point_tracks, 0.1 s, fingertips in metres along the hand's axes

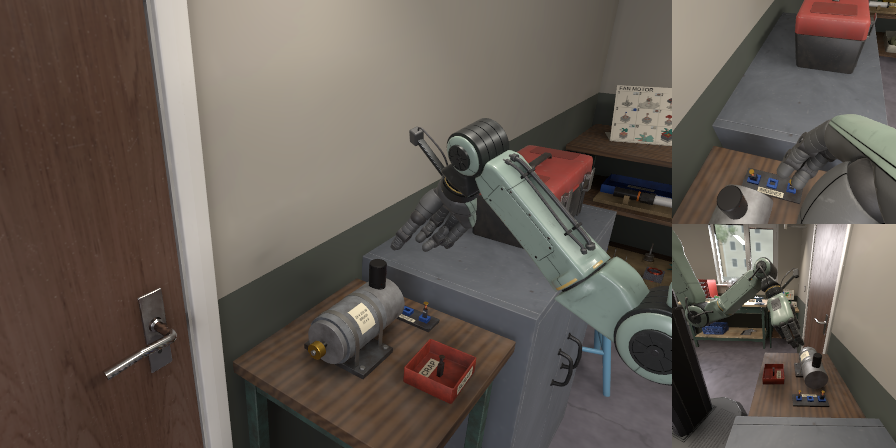R 145 31 956, -56 69 46, 62 -1 78, 79, tips 19 7 149, 31 105 150, 8 105 150, -13 48 80. Camera 673, 1 -91 -41
0: (455.0, 193.9, 0.901)
1: (398.4, 240.8, 0.917)
2: (425.2, 238.8, 0.995)
3 thumb: (0.019, 0.007, 0.149)
4 index: (0.031, 0.105, 0.150)
5 middle: (0.008, 0.105, 0.150)
6 ring: (-0.013, 0.048, 0.080)

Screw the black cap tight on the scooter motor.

done
